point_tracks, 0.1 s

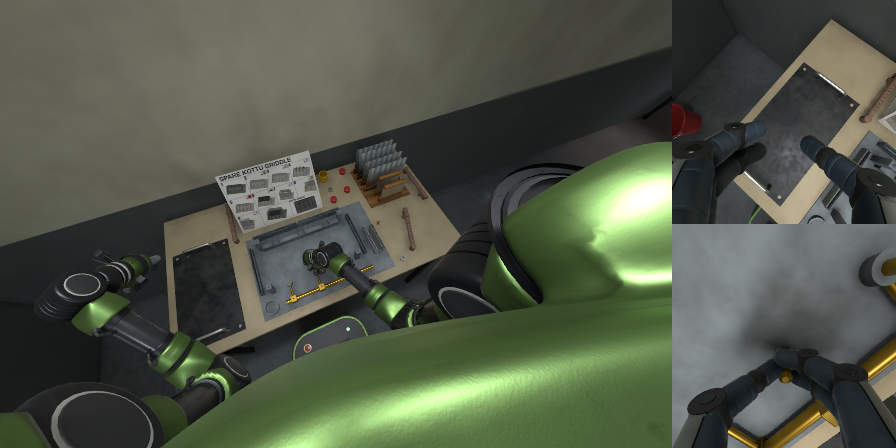R -88 195 983, 1 49 87, 95 28 -16, 0, tips 0 -10 144, 12 1 142, -12 12 146. L -556 148 656, -40 27 87, 53 -71 46, 30, tips 0 24 146, 12 -23 147, -12 -23 147. Base. Camera 1003, 0 -48 -88
0: (312.5, 258.0, 0.878)
1: (312.9, 266.8, 0.985)
2: (317.2, 268.2, 0.982)
3: (0.000, -0.010, 0.144)
4: (0.012, 0.001, 0.142)
5: (-0.012, 0.012, 0.146)
10: (128.8, 269.7, 0.551)
11: (153.0, 266.6, 0.668)
12: (137.3, 280.5, 0.645)
13: (0.000, 0.024, 0.146)
14: (0.012, -0.023, 0.147)
15: (-0.012, -0.023, 0.147)
base: (0.000, 0.000, 0.000)

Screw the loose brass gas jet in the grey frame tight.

0: (312.7, 258.5, 0.878)
1: (313.0, 267.1, 0.985)
2: (317.1, 269.0, 0.981)
3: (0.000, -0.010, 0.143)
4: (0.012, 0.003, 0.142)
5: (-0.012, 0.014, 0.146)
10: (128.9, 269.5, 0.551)
11: (153.1, 266.5, 0.668)
12: (137.3, 280.4, 0.644)
13: (0.000, 0.024, 0.145)
14: (0.012, -0.023, 0.146)
15: (-0.012, -0.023, 0.146)
